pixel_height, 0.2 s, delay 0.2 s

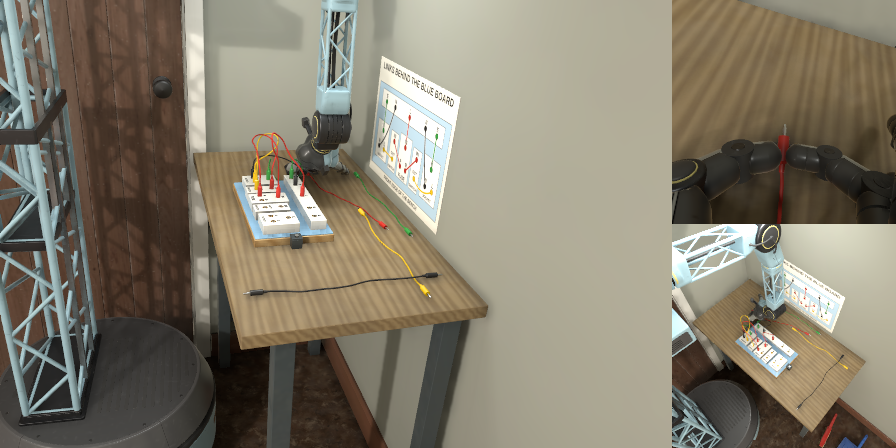R -35 603 1549, -20 70 68, 89 -15 42, 3, tips 0 -15 158, 30 104 172, 0 12 160, -30 113 167. Camera 616, 4 44 90, 100 -8 0

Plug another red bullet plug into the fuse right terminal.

R308163039500500502497t500516490i500494503m500476483r500494503
